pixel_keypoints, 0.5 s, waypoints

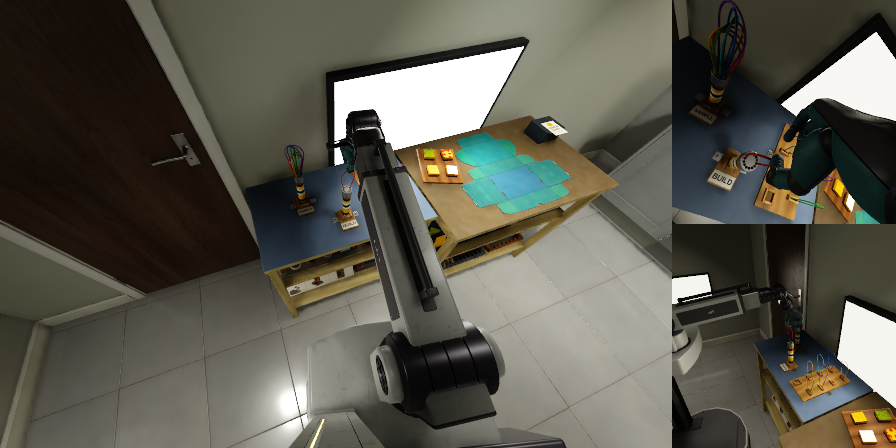R 40 -194 862, 7 66 75, -24 -71 66, 7, tips 19 27 109, 18 62 104, 6 36 86, -9 31 78, -18 32 70. Base. Camera 892, 0 -55 -84

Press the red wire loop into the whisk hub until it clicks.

R509362495512414499510410492t499506495i500499500m500500500r500500500l500500500 B500500500
